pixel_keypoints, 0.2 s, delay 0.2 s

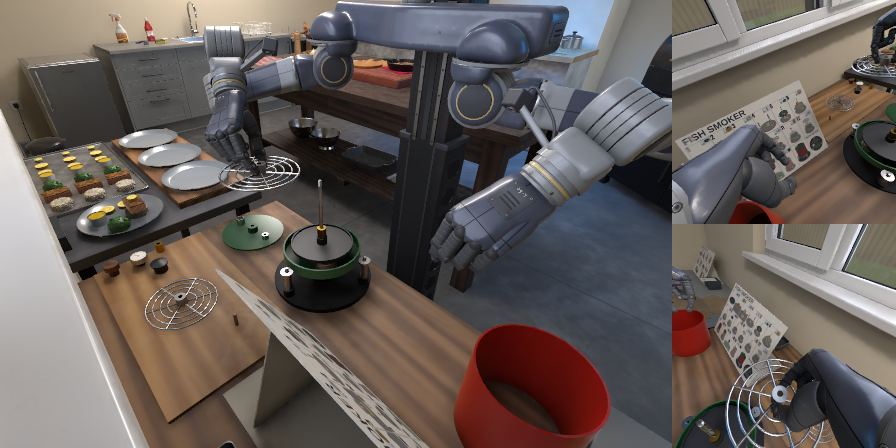R -147 -109 647, 39 82 42, -27 54 -80, 9, tips 15 29 124, 17 60 126, 7 45 62, -10 43 55, -22 42 51. L 155 37 483, -19 58 79, 86 -29 41, 9, tips 15 -30 124, 15 -64 126, 6 -44 74, -10 -40 66, -21 -39 60. Base. Camera 582, 0 -83 -56

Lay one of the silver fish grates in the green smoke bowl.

R441323538472407537469413548t502517495i502483494m500500500r500500500l500500500 L657454500t500500500i500500500m500501500r500500500l500500499 B500500500
